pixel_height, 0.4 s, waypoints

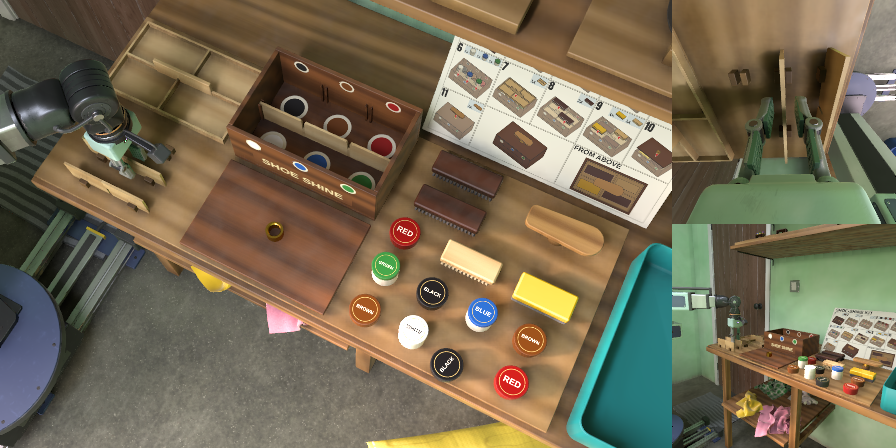R -376 1179 569, 0 100 0, -46 0 -89, 26. Base. Camera 1236, -2 93 36, 100 2 0

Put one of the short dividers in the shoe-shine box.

R132161053500500500474
